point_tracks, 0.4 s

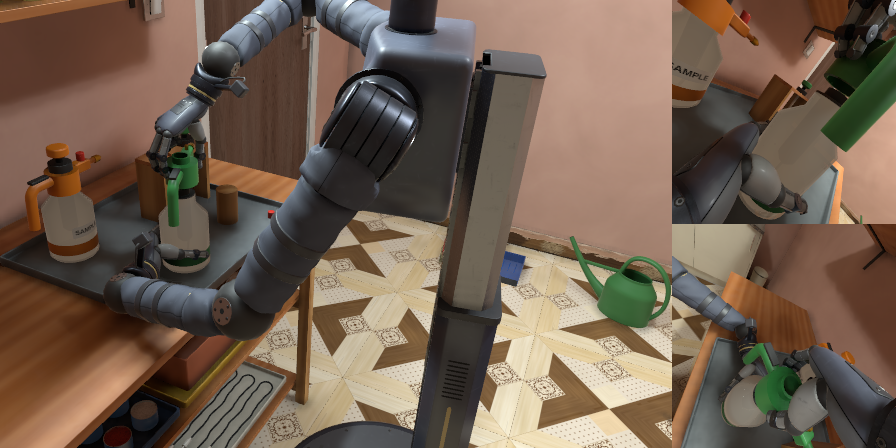R -307 -114 1207, -6 87 49, -78 27 -57, 57, tips 15 12 124, 24 83 125, 6 84 125, -10 42 56, -22 41 51. L -311 38 1290, 70 -11 71, 64 53 -56, 95, tips 15 3 125, 21 -111 119, 4 -102 126, -12 -102 123, -28 -105 101. Base. Camera 1558, 6 -87 -49
0: (176.6, 107.7, 1.148)
1: (198.3, 161.6, 1.229)
2: (162.9, 169.9, 1.185)
3: (0.015, 0.012, 0.124)
4: (0.024, 0.083, 0.125)
5: (0.006, 0.084, 0.125)
6: (-0.010, 0.042, 0.056)
7: (-0.022, 0.041, 0.051)
10: (136.6, 248.5, 1.205)
11: (203.1, 255.7, 1.258)
12: (175.5, 226.4, 1.322)
13: (0.015, 0.003, 0.125)
14: (0.021, -0.111, 0.119)
15: (0.004, -0.102, 0.126)
16: (-0.012, -0.102, 0.123)
17: (-0.028, -0.105, 0.101)
base: (0.000, 0.000, 0.000)

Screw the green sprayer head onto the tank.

0: (174.9, 107.8, 1.146)
1: (193.1, 162.7, 1.222)
2: (164.5, 169.2, 1.187)
3: (0.018, 0.053, 0.113)
4: (0.022, 0.062, 0.121)
5: (0.006, 0.062, 0.119)
7: (-0.021, 0.041, 0.051)
10: (136.7, 249.1, 1.206)
11: (201.2, 254.3, 1.263)
12: (177.3, 229.1, 1.319)
13: (0.013, -0.030, 0.126)
14: (0.021, -0.103, 0.122)
15: (0.004, -0.077, 0.125)
16: (-0.012, -0.097, 0.124)
